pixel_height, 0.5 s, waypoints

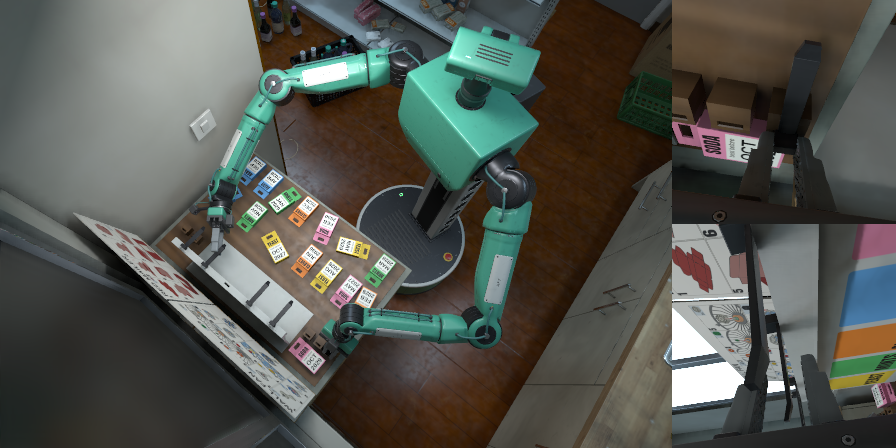R -356 1210 385, 1 -1 -100, 0 100 -1, 28. L -7 1385 94, -32 87 -38, 77 0 -63, 17. Base. Camera 1441, 1 93 36, 100 -1 0

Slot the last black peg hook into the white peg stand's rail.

R221234224522507466500 L328350127500500500483 B500500500
